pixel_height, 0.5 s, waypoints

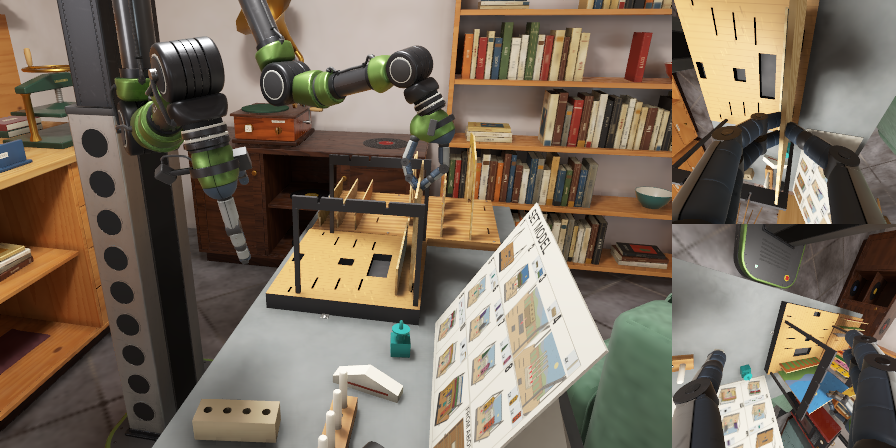R -151 279 730, 11 83 55, -18 -53 83, 126, tips 0 -75 146, 12 74 147, -12 74 147. L 176 314 1007, -18 98 -11, 96 15 -22, 0, tips 0 8 144, 12 -7 146, -12 -7 146. Base. Camera 529, 0 38 93, 100 0 0

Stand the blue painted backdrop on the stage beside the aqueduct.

R239213250i500500500m500500500 L419182214500500500500t500478488i500522487m500523487 B500500500
